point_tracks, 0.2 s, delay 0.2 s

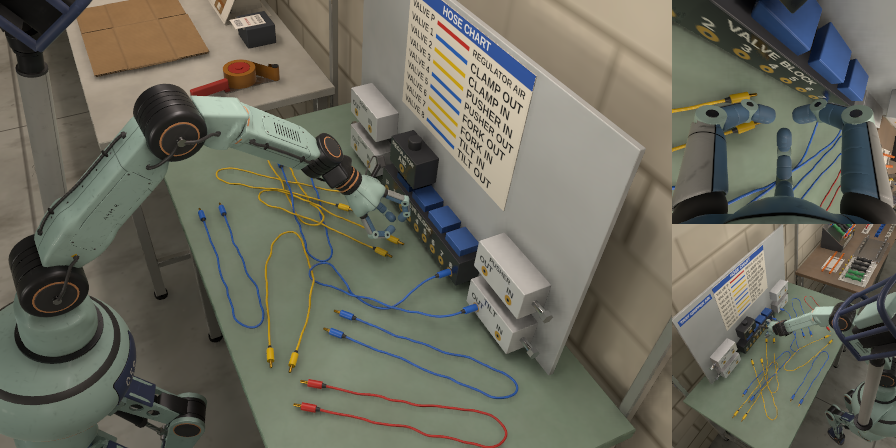R 138 -1 1452, 68 56 47, 27 41 -87, 22, tips 0 -19 133, 17 9 133, -16 10 133. Base. Camera 1105, 0 -72 -70
0: (360.7, 191.7, 1.396)
1: (392.8, 218.8, 1.471)
2: (399.4, 226.4, 1.434)
3: (0.000, -0.019, 0.133)
4: (0.017, 0.009, 0.133)
5: (-0.016, 0.010, 0.133)
base: (0.000, 0.000, 0.000)

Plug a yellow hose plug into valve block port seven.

0: (357.8, 192.1, 1.465)
1: (386.4, 221.7, 1.538)
2: (391.6, 229.3, 1.500)
3: (0.000, -0.020, 0.133)
4: (0.017, 0.010, 0.132)
